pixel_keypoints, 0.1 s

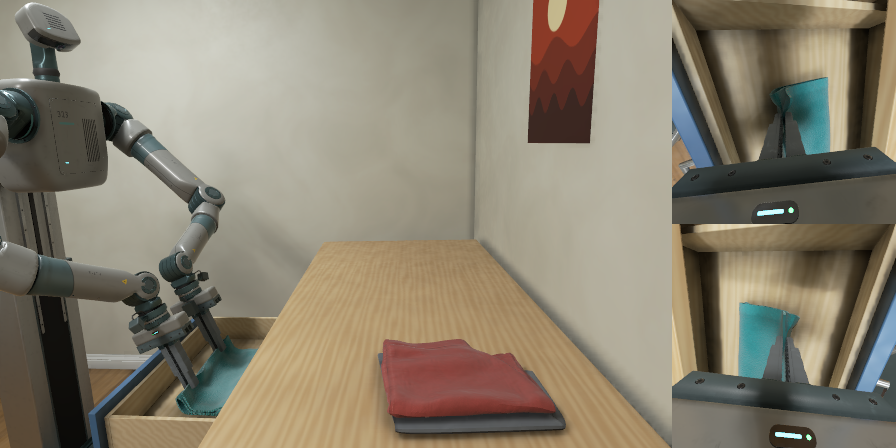R -352 384 1035, 42 90 12, -90 40 19, 6. L -332 350 1216, 43 90 12, 90 -40 -18, 6. Base. Camera 1276, -4 -98 -18

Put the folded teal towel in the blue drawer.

R327675503353737503347741502 L360630502382684502377688501
